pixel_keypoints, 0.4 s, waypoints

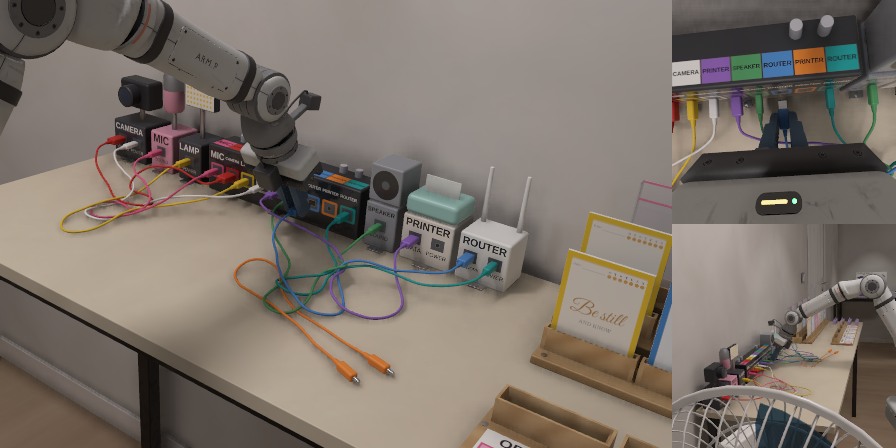R -62 -29 1170, 19 66 73, 82 29 -48, 14. Camera 508, 8 -91 -41

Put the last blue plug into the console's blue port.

R445384508458465505468470511
